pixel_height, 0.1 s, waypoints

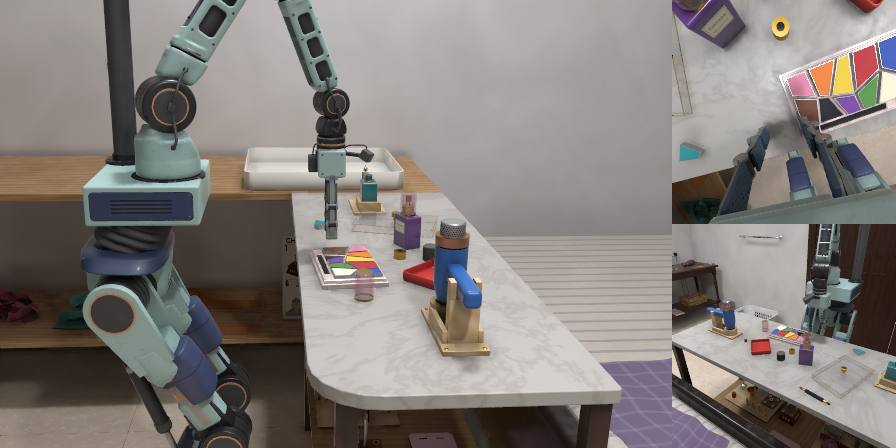R -4 471 1613, 1 100 -1, 6 -1 -100, 54. Base. Camera 537, 0 28 96, 100 -2 0

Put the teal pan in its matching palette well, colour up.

R330225065500501500500 B505559500
